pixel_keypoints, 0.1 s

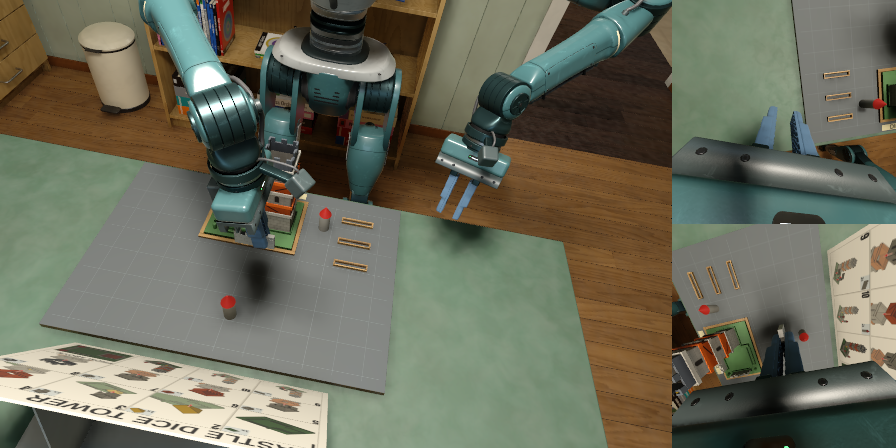R -110 18 636, 7 65 75, -16 75 -64, 5. L 206 -28 786, -28 83 48, -87 -43 24, 20. Base. Camera 1520, 10 -63 -77

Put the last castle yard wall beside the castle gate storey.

R384420566407500553402514559 L641385500602468500623482500 B500500500
